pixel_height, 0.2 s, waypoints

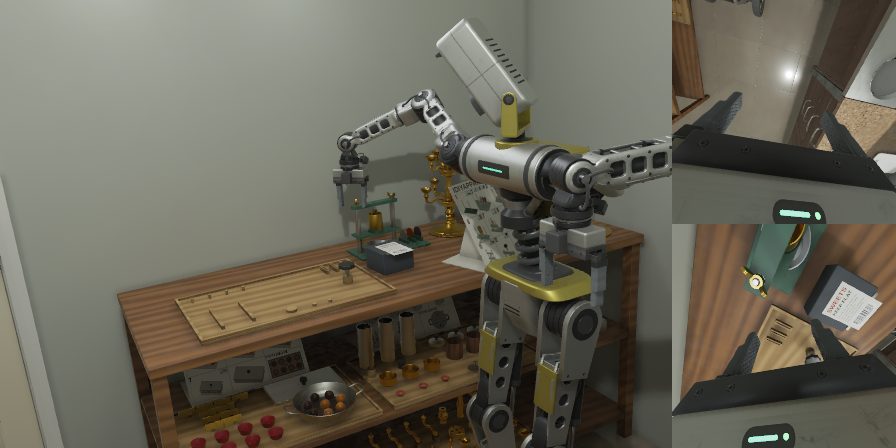R 8 560 2160, 0 100 0, 92 0 -40, 72. L 378 475 1097, 0 100 0, 42 0 -91, 110. Base. Camera 774, -2 28 96, 100 9 0

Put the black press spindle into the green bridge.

R350213191500487500500 L570288299 B500500500
